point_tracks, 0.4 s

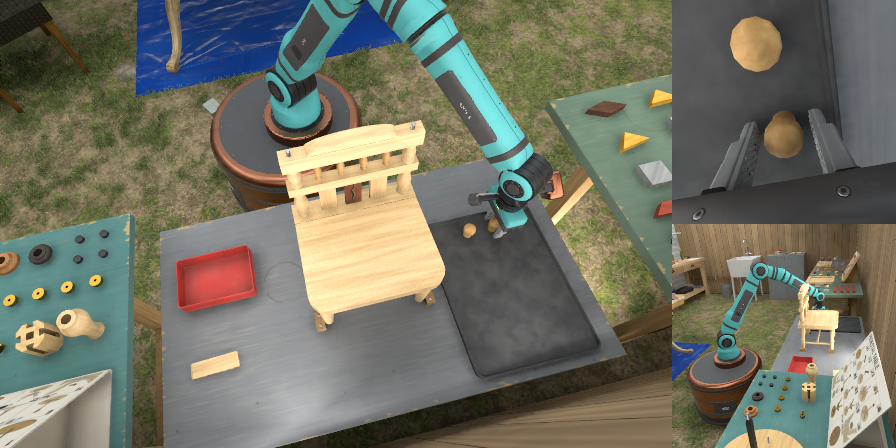R 417 3 1042, 6 47 88, -22 -86 47, 46. Base. Camera 970, -6 -46 -88
0: (508.1, 200.6, 0.936)
1: (498.2, 234.9, 1.027)
2: (488.1, 213.6, 1.057)
base: (0.000, 0.000, 0.000)

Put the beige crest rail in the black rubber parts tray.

0: (510.6, 197.0, 0.921)
1: (500.3, 232.2, 1.011)
2: (490.0, 210.6, 1.042)
